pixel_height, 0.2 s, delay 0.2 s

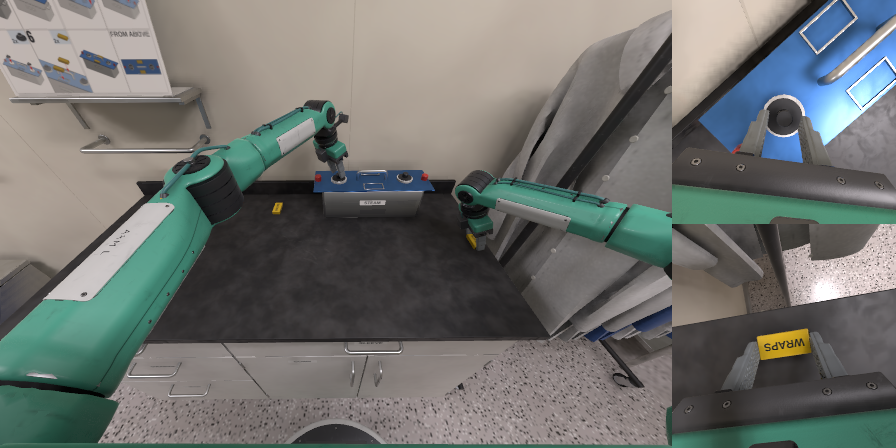R 443 510 504, 39 92 1, 1 1 -100, 59. L 5 379 702, 25 94 22, 64 1 -77, 36. Base. Head 0 41. Camera 536, 0 66 75, 100 0 0

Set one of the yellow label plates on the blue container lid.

R476234044500500500497 L335163184500500500500 B500500500
